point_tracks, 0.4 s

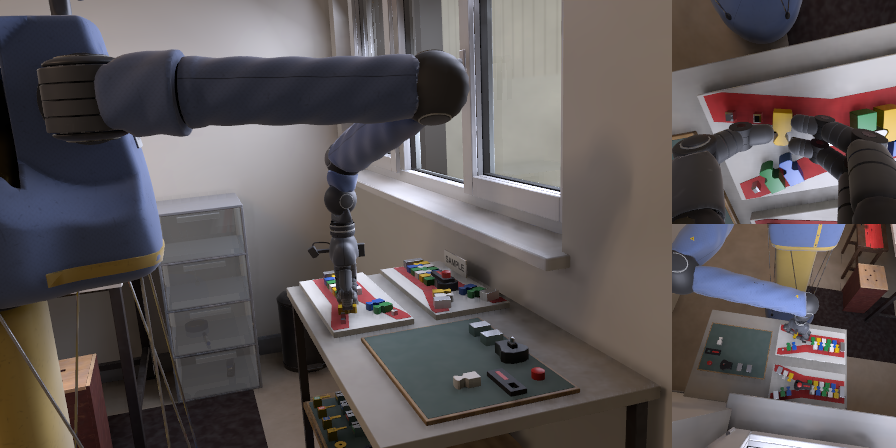R 28 198 1440, 7 97 22, 0 -22 98, 18, tips 0 -24 159, 15 17 161, -15 16 161. Camera 537, -7 -97 -21
0: (343.3, 256.7, 1.413)
1: (346.6, 306.5, 1.421)
2: (346.4, 301.0, 1.458)
3: (0.000, -0.024, 0.159)
4: (0.015, 0.017, 0.161)
5: (-0.015, 0.016, 0.161)

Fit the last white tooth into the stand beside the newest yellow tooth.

0: (348.1, 253.3, 1.389)
1: (351.3, 305.7, 1.386)
2: (350.5, 297.1, 1.445)
3: (0.000, -0.032, 0.159)
4: (0.015, 0.031, 0.160)
5: (-0.015, 0.030, 0.161)
